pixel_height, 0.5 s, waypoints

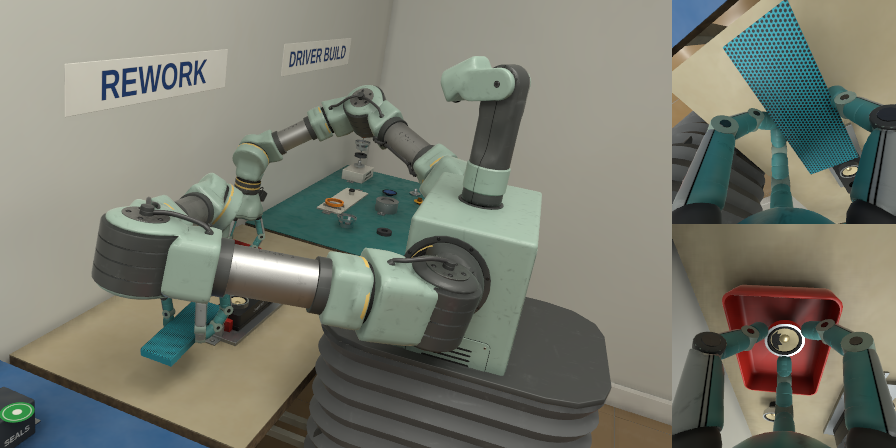R -153 649 1470, -9 100 1, 61 6 -79, 41, tips 0 -28 147, 25 15 147, -24 14 147. L -152 595 975, -4 100 2, -92 -5 38, 38, tips 0 56 146, 6 -11 141, -7 -11 141. Base. Camera 689, 5 35 93, 99 -14 0

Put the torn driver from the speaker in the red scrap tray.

R236239061500500500515t500491500i506504500m493503500 L196332094500500500485t500454487i499527491m500526491 B500500500
